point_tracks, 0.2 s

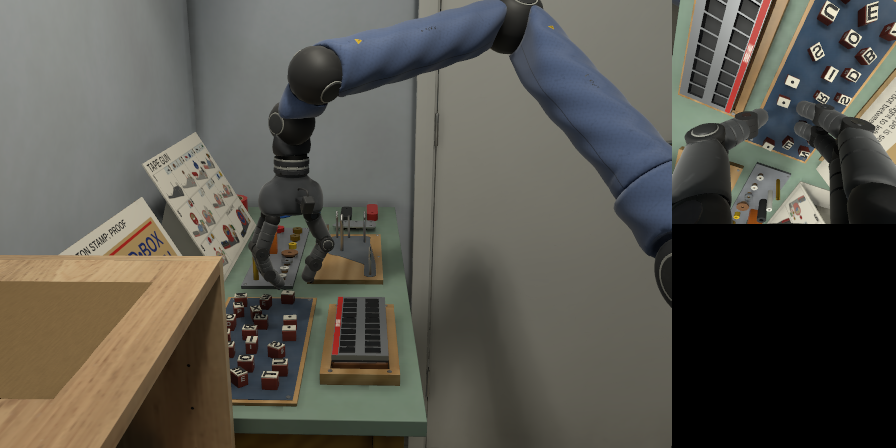R -80 86 1123, -3 96 27, -93 7 -35, 36, tips 0 -33 177, 15 26 178, -15 25 178. Base. Camera 523, -1 -96 -29
0: (290.1, 205.7, 1.090)
1: (304.6, 270.3, 1.133)
2: (274.2, 273.5, 1.113)
3: (0.000, -0.033, 0.177)
4: (0.015, 0.026, 0.178)
5: (-0.015, 0.025, 0.178)
base: (0.000, 0.000, 0.000)

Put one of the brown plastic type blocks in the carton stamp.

0: (291.8, 223.2, 1.098)
1: (302.8, 287.9, 1.136)
2: (277.5, 288.6, 1.127)
3: (0.000, -0.026, 0.175)
4: (0.015, 0.019, 0.176)
5: (-0.015, 0.018, 0.176)
